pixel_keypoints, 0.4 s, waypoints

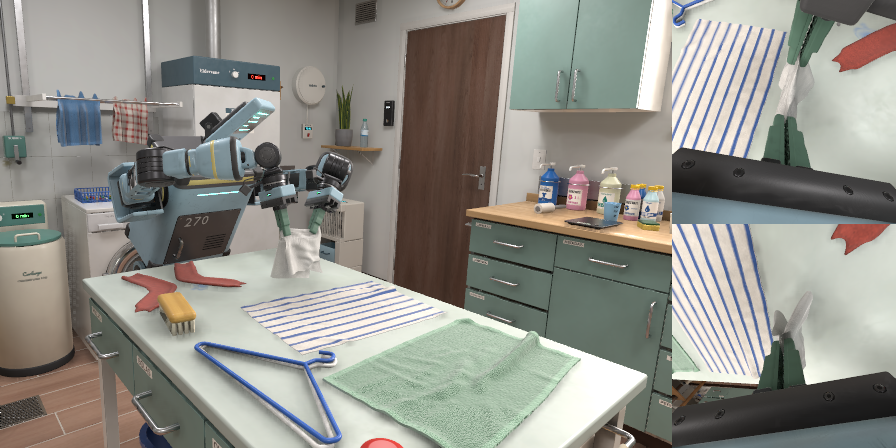R -137 21 1308, 21 98 6, -64 9 77, 3. L -66 16 1365, -32 88 -35, -63 8 77, 2. Base. Camera 1300, 3 -98 -20

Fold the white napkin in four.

R435455513449517507443519511 L485461511471515506474514511 B500500500
